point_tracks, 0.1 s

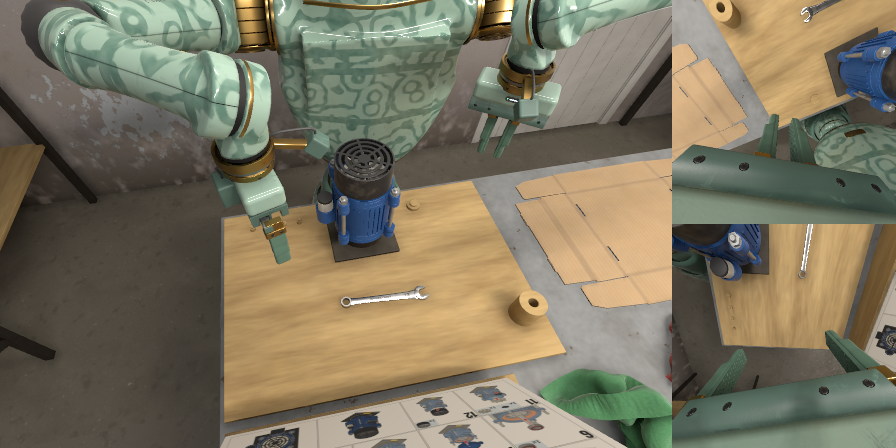R -100 -1 518, 3 58 81, 44 72 -53, 110. L 265 -132 607, 1 59 81, -88 -37 29, 16. Base. Camera 1483, -2 -59 -81
0: (247.6, 163.2, 0.420)
1: (251.9, 192.1, 0.552)
2: (282.6, 256.9, 0.483)
10: (518.6, 81.6, 0.510)
11: (479.7, 142.4, 0.612)
12: (501.0, 148.9, 0.602)
base: (0.000, 0.000, 0.000)

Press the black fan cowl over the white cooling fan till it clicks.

0: (245.0, 166.9, 0.420)
1: (249.5, 195.4, 0.552)
2: (279.7, 260.6, 0.483)
10: (518.7, 81.5, 0.510)
11: (479.8, 142.3, 0.612)
12: (501.2, 148.8, 0.602)
